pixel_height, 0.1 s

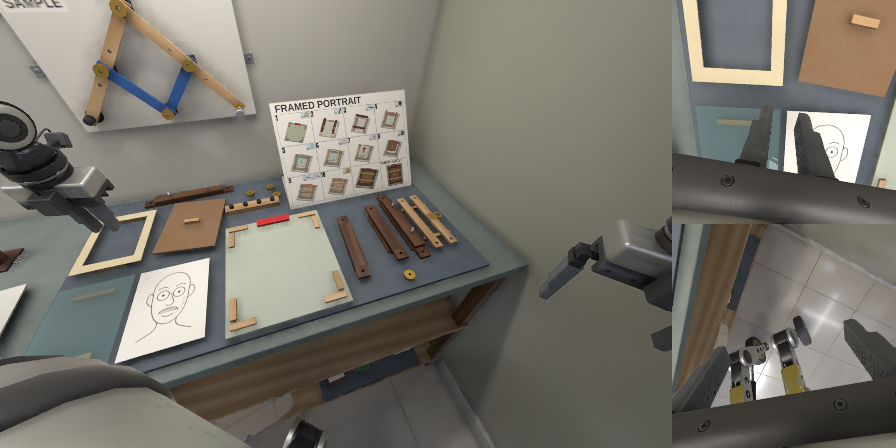R 346 302 147, 0 100 0, 83 0 -56, 110. L -450 328 337, -5 99 13, 99 3 14, 22. Base. Head 21 44. Camera 478, 0 70 72, 100 0 0

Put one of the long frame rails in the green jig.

R601311176 L119211135510495502500 B500500500
